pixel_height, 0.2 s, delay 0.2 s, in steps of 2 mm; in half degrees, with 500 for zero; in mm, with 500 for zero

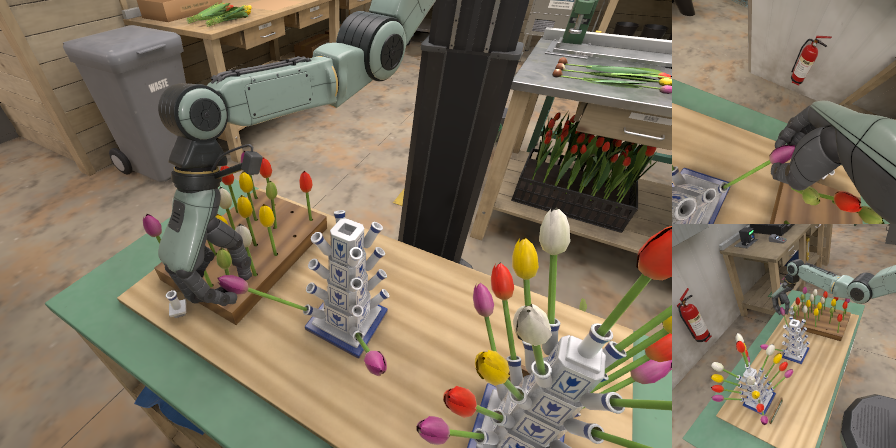R -172 450 380, 35 93 10, -60 30 -74, 21, tips 20 35 148, 31 76 150, 8 74 150, -13 50 71. Camera 1431, -1 66 76, 100 2 0

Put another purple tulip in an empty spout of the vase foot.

R238284487500500500485t500503499i500499500m500499500r500500500
